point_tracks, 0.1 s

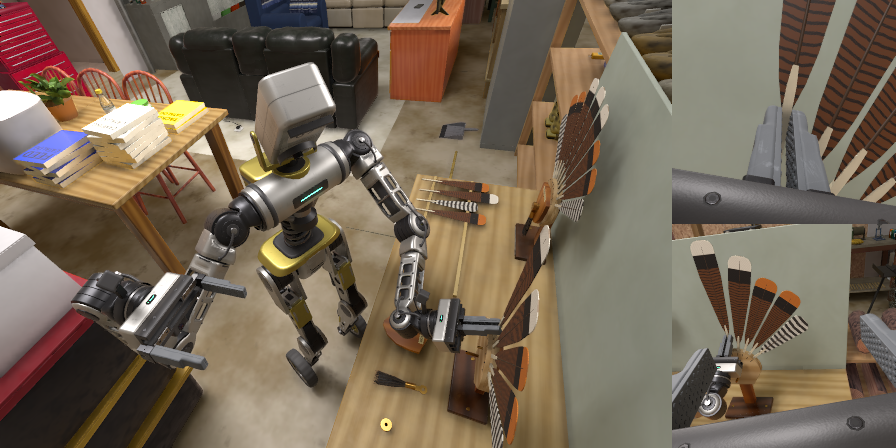R -172 147 483, 97 15 -19, -24 63 -74, 110. L 334 215 686, 78 -15 -61, -36 69 -63, 6. Base. Camera 1015, -10 -70 -71
0: (148.6, 306.3, 0.505)
1: (238.8, 288.1, 0.531)
2: (194.1, 364.1, 0.435)
10: (438.3, 323.2, 0.758)
11: (493.6, 331.0, 0.677)
12: (494.3, 320.1, 0.694)
base: (0.000, 0.000, 0.000)

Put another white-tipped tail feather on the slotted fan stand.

10: (438.2, 323.8, 0.760)
11: (493.5, 330.4, 0.681)
12: (494.0, 321.9, 0.694)
